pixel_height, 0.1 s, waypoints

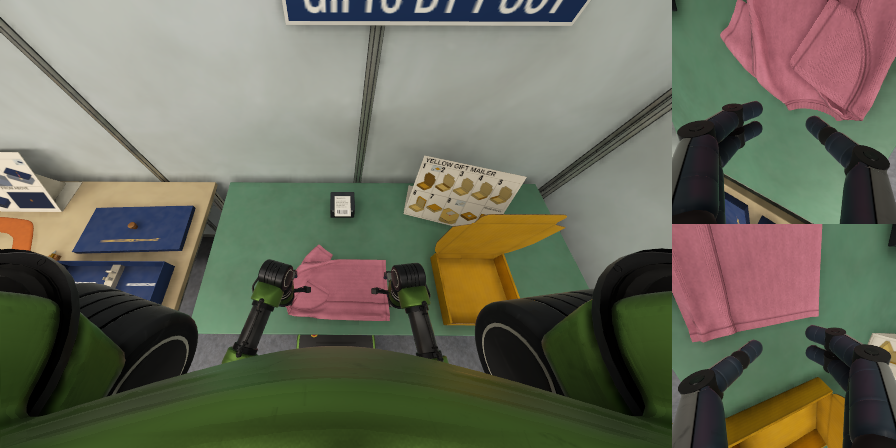R 199 848 189, 0 91 41, 1 -41 91, 44, tips 0 -31 145, 12 30 147, -12 30 147. L -165 848 194, 1 91 41, -1 41 -91, 44, tips 0 31 146, 12 -30 147, -12 -30 147. Base. Head 0 62. Camera 993, 0 88 47, 100 0 0

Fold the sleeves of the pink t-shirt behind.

R388278152500500500499t500499500i500500500m500500500 L292277152500500500499t500500500i500500500m500500500 B500500500 E503500
